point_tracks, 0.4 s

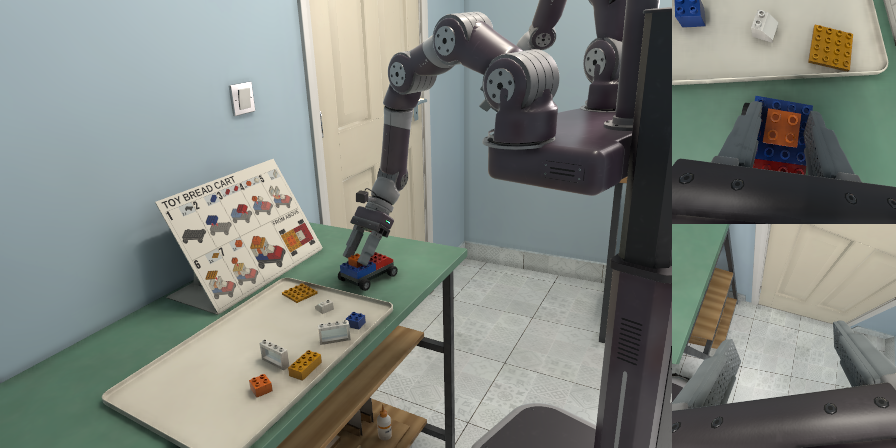R 438 -371 1534, -47 58 67, 23 -65 72, 94. L 51 81 1309, -42 90 -11, -66 -22 72, 44. Base. Camera 611, -9 -93 -35
0: (513.8, 63.9, 1.453)
1: (484.7, 105.5, 1.492)
2: (485.4, 86.8, 1.575)
10: (375.1, 212.3, 1.322)
11: (346.6, 252.3, 1.332)
12: (364.3, 259.0, 1.286)
base: (0.000, 0.000, 0.000)

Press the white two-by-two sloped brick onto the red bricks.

0: (514.3, 63.7, 1.452)
1: (485.1, 105.4, 1.491)
2: (485.9, 86.6, 1.574)
10: (375.4, 211.8, 1.321)
11: (346.9, 251.8, 1.331)
12: (364.6, 258.6, 1.285)
